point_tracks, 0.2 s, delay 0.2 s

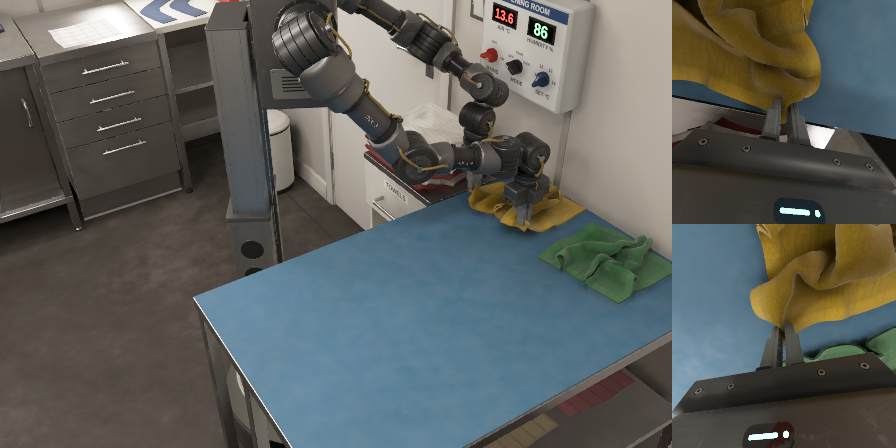R 487 -11 1861, 8 80 59, 87 -35 35, 6. L 388 -112 2012, 8 80 59, -87 35 -35, 10. Base. Camera 1959, -4 -81 -58
0: (526.3, 179.9, 1.789)
1: (518.8, 220.4, 1.856)
2: (526.7, 216.9, 1.865)
10: (474.9, 146.1, 1.941)
11: (468.9, 184.8, 2.007)
12: (477.6, 181.3, 2.017)
base: (0.000, 0.000, 0.000)

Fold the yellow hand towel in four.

0: (521.9, 173.6, 1.763)
1: (516.8, 214.3, 1.832)
2: (525.4, 210.5, 1.839)
10: (471.5, 138.1, 1.920)
11: (468.6, 176.7, 1.989)
12: (476.2, 173.6, 1.996)
